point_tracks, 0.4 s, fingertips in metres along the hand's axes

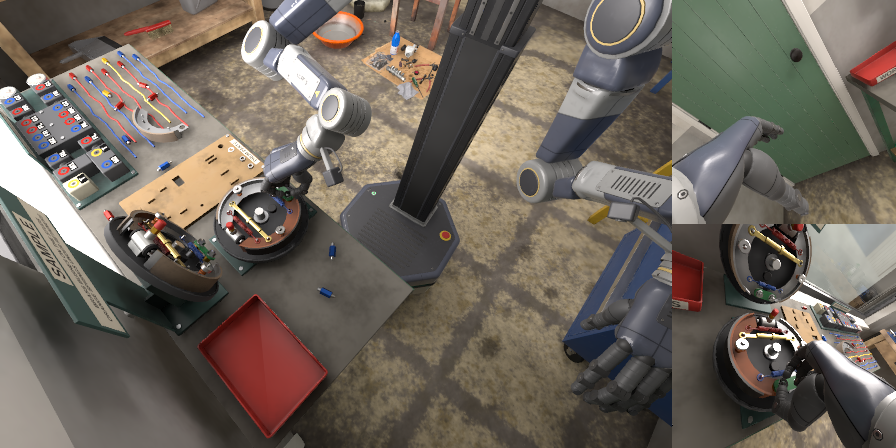R -105 -63 686, -4 48 88, -99 7 -9, 4, tips 18 33 106, 18 60 108, 7 44 67, -10 41 59, -21 39 54. L 358 186 449, -19 66 72, 55 -53 64, 96, tips 15 12 123, 21 -106 124, 4 -106 125, -13 -107 122, -28 -104 102. Base. Camera 640, 2 -48 -88
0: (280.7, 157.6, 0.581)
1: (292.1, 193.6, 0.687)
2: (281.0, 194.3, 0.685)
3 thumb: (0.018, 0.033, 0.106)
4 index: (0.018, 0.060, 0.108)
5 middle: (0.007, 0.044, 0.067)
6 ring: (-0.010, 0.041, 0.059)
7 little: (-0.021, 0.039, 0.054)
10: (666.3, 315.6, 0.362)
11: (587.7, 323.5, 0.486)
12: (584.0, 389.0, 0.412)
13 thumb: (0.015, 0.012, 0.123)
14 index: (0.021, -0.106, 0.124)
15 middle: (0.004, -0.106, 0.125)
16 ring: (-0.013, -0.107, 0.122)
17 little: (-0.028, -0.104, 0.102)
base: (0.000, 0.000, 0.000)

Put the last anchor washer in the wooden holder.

0: (271.9, 143.8, 0.570)
1: (283.9, 182.5, 0.677)
2: (274.5, 183.3, 0.675)
3 thumb: (0.018, 0.036, 0.105)
4 index: (0.019, 0.056, 0.106)
5 middle: (0.007, 0.045, 0.064)
6 ring: (-0.010, 0.041, 0.058)
7 little: (-0.021, 0.040, 0.053)
10: (666.4, 315.7, 0.362)
11: (587.9, 323.7, 0.486)
12: (584.3, 389.2, 0.412)
